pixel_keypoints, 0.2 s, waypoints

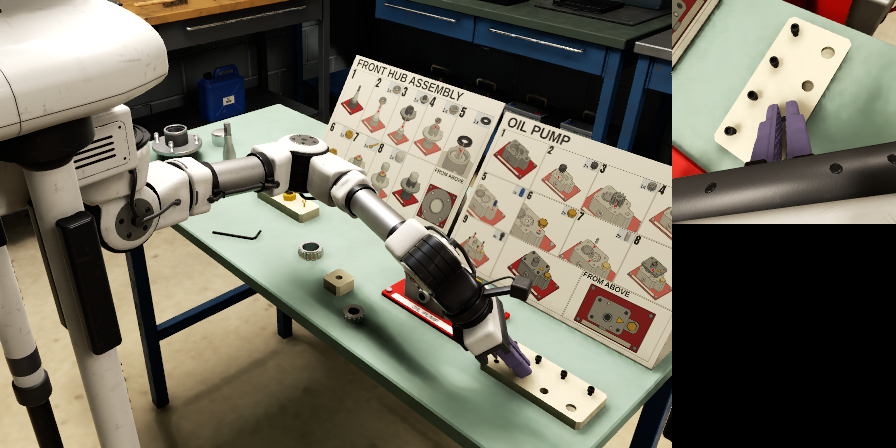R 275 210 986, 64 69 33, -11 50 -86, 7. Base. Camera 717, 1 -86 -51

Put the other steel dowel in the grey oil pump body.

R638626497683699496684713501 B500500500
